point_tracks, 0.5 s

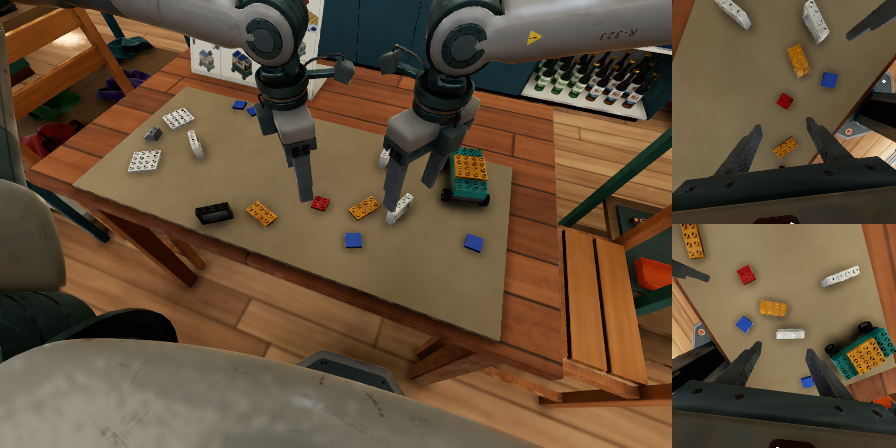R 132 -59 513, 0 55 84, 82 -48 31, 82. L -70 -89 546, 1 54 84, 34 79 -51, 82. Base. Camera 515, 0 -55 -84
0: (426.5, 136.0, 0.412)
1: (387.1, 203.3, 0.497)
2: (429.3, 177.5, 0.529)
10: (289.2, 123.6, 0.444)
11: (305.8, 196.2, 0.520)
12: (291.0, 158.0, 0.572)
base: (0.000, 0.000, 0.000)

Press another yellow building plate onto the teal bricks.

0: (369.8, 154.3, 0.489)
1: (343.7, 209.5, 0.574)
2: (382.8, 186.7, 0.606)
10: (240.8, 163.2, 0.488)
11: (274.1, 218.8, 0.570)
12: (241.0, 192.8, 0.607)
